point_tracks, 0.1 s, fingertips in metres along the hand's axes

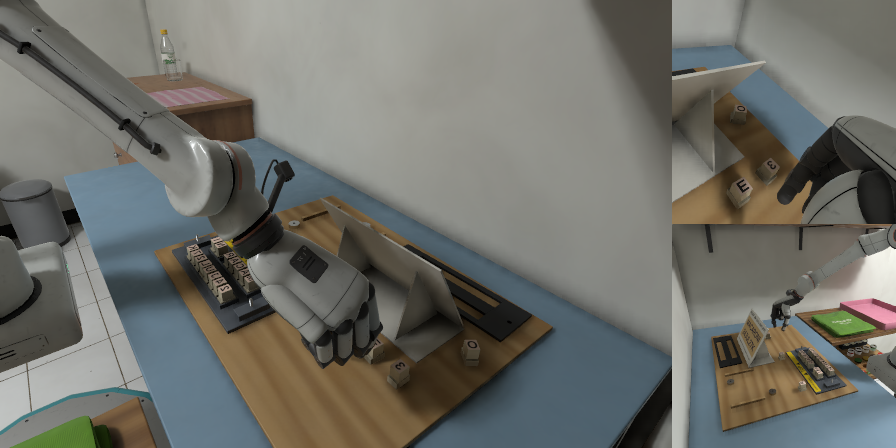R 4 165 581, 8 76 64, 87 26 -42, 26, tips 21 33 176, 22 100 178, 9 62 106, -14 57 94, -30 55 84. Base. Camera 511, 0 -87 -49
0: (329.7, 281.7, 0.504)
1: (323.8, 331.2, 0.591)
2: (351.5, 343.3, 0.571)
3 thumb: (0.021, 0.033, 0.176)
4 index: (0.022, 0.100, 0.178)
5 middle: (0.009, 0.062, 0.106)
6 ring: (-0.014, 0.057, 0.094)
7 little: (-0.030, 0.055, 0.084)
base: (0.000, 0.000, 0.000)

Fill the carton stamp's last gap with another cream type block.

0: (342.3, 288.1, 0.495)
1: (333.8, 336.6, 0.583)
2: (363.6, 346.7, 0.567)
3 thumb: (0.022, 0.034, 0.176)
7 little: (-0.029, 0.055, 0.084)
